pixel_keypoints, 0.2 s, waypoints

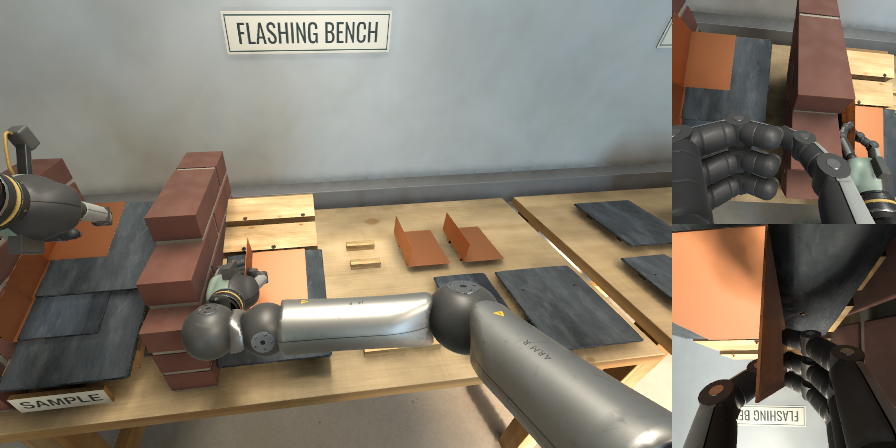R -193 105 685, -6 -21 98, -100 9 -4, 0, tips 0 -8 144, 23 6 146, 0 5 145, -23 5 145. L -363 -6 480, -8 11 99, 99 -8 9, 0, tips 0 0 145, 23 -11 108, 0 -11 108, -23 -11 108. Base. Head -10 35. Camera 667, 0 -81 -58

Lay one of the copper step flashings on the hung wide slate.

R395609498416572499403574498t500503498i500497499m500499499r500499499 L190473502268491502251494501t500500500i500500500m500500500r500500501 B499500500 E504504
